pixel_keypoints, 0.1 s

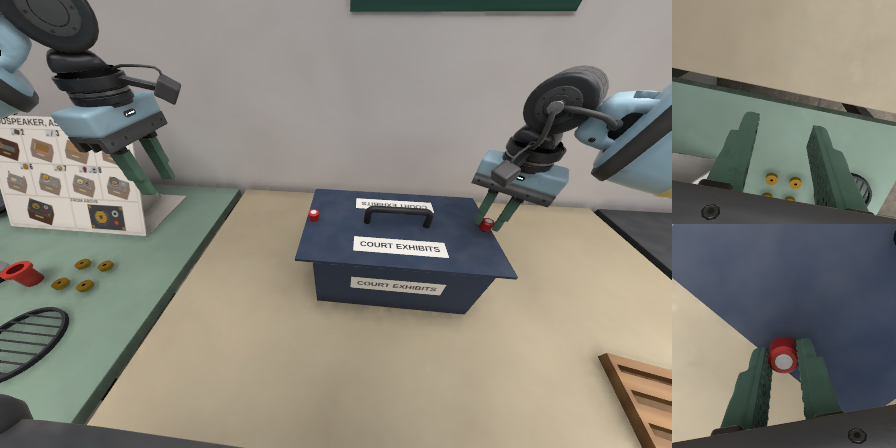R 294 -7 430, 1 73 68, -78 -43 46, 21. L -304 -76 380, 0 73 68, -11 68 -72, 38. Base. Head 6 43. Camera 1305, 0 -73 -68

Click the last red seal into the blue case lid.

R684412510658501515642492501 B500500500 E500500
